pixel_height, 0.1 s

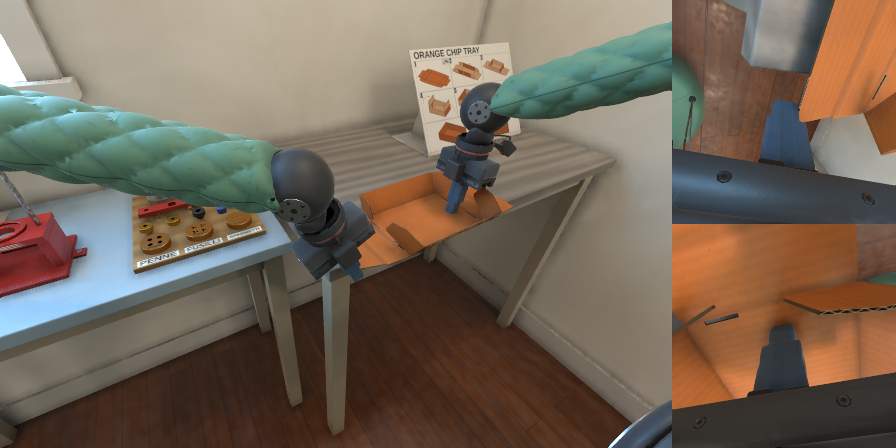R 257 368 560, -7 100 -3, 48 1 -88, 0. L 32 368 362, 37 91 21, 78 -42 46, 0. Base. Camera 383, 0 60 80, 100 0 0

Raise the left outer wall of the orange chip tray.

R451210005499500500500 L358257041 B500500500
